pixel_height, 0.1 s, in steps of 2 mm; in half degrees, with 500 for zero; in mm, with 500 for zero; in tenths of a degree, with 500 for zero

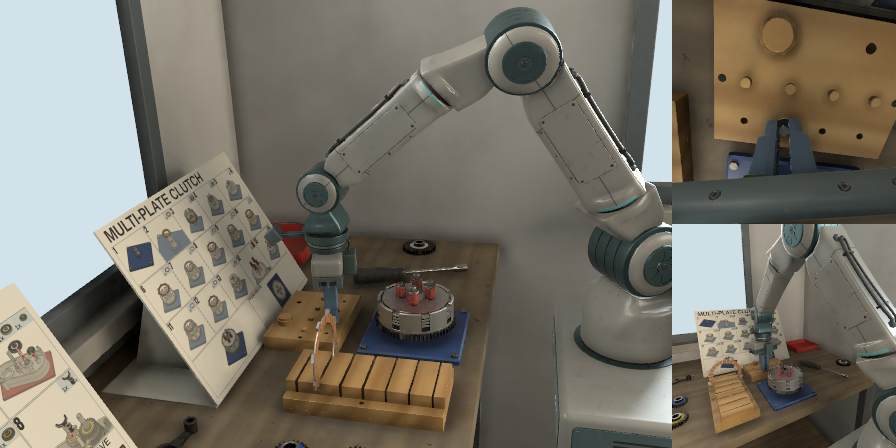R -37 542 1012, 1 100 0, 3 0 100, 9. Base. Camera 1402, -2 35 94, 100 6 0

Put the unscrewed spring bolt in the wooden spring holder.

R331313430500500500510 B500500500
